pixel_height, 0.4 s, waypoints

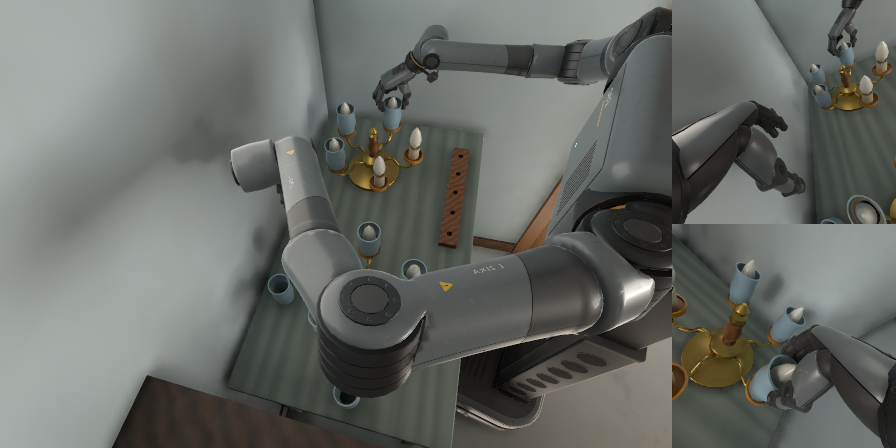R 104 836 920, 1 100 -2, -100 1 8, 45, tips 17 14 124, 26 76 125, 6 76 124, -14 42 57. L -169 654 496, 0 100 0, 19 0 -98, 76, tips 16 0 124, 28 -93 125, 6 -93 125, -13 -40 67. Base. Camera 1018, -7 86 51, 100 8 0

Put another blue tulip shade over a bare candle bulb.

R391105181500500500499t500499500r500499500 L283184364500500500499t500500500i500500500m500501500r500500500 B500500500
